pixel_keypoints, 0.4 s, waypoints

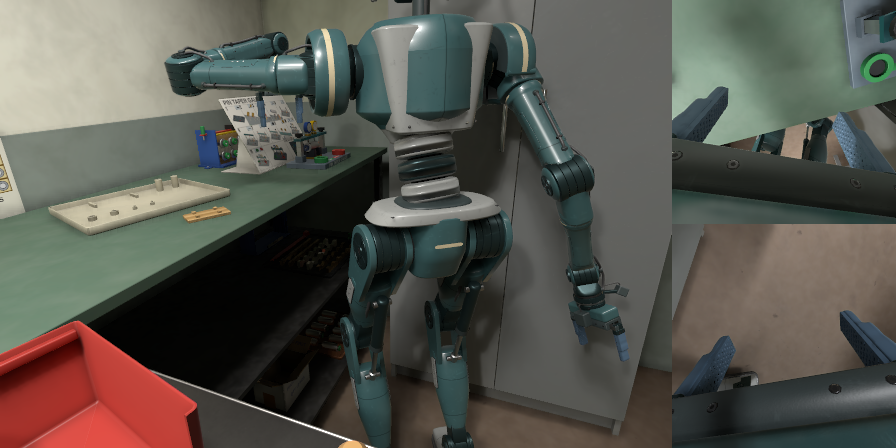R 697 322 1027, 31 95 10, 22 3 -98, 110. L -162 -309 1175, 5 94 34, 83 -23 51, 110. Base. Camera 1181, -5 -94 -34

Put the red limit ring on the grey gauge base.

done
